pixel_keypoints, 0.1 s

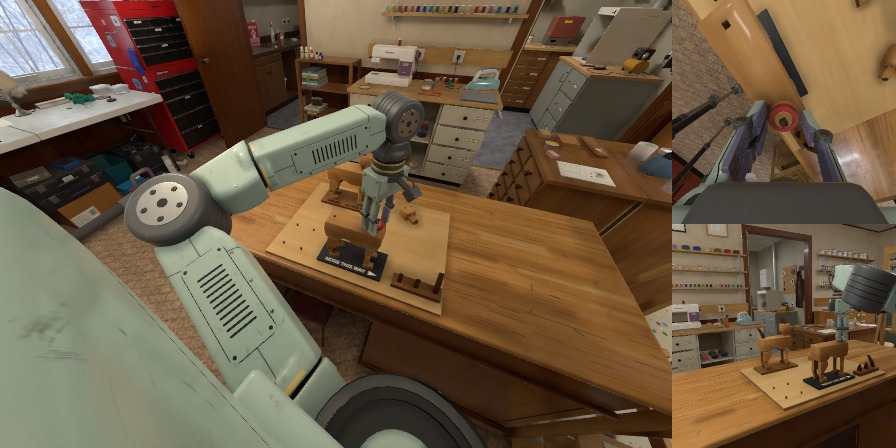R 103 -8 554, 0 71 70, 80 -42 42, 44. Base. Head 34 45. Camera 581, 0 -71 -71

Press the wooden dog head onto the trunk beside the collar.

R548426485 B500500500
